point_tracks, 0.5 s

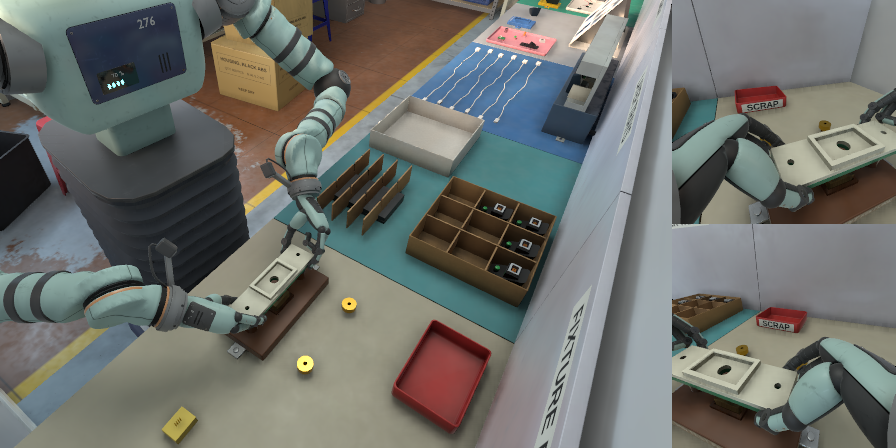R -147 142 671, 36 9 93, 83 41 -37, 31, tips 13 9 105, 13 69 106, 5 36 57. L -69 61 756, -41 91 8, -83 -41 37, 32, tips 13 -8 105, 13 -68 105, 5 -37 57. Base. Camera 657, 3 -70 -71
0: (197.2, 318.1, 0.559)
1: (234.9, 301.6, 0.680)
2: (258.3, 316.8, 0.661)
3: (0.013, 0.009, 0.105)
4: (0.013, 0.069, 0.106)
5: (0.005, 0.036, 0.057)
10: (324.3, 196.8, 0.747)
11: (286.9, 249.4, 0.766)
12: (309.2, 261.7, 0.747)
13: (0.013, -0.008, 0.105)
14: (0.013, -0.068, 0.105)
15: (0.005, -0.037, 0.057)
base: (0.000, 0.000, 0.000)

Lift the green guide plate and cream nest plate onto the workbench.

0: (197.8, 317.5, 0.555)
1: (238.8, 303.0, 0.673)
2: (255.6, 313.8, 0.660)
3: (0.014, 0.016, 0.104)
4: (0.014, 0.062, 0.105)
5: (0.005, 0.037, 0.054)
10: (325.1, 195.4, 0.743)
11: (290.4, 250.1, 0.759)
12: (306.6, 258.9, 0.745)
13: (0.014, -0.015, 0.104)
14: (0.014, -0.061, 0.104)
15: (0.005, -0.037, 0.054)
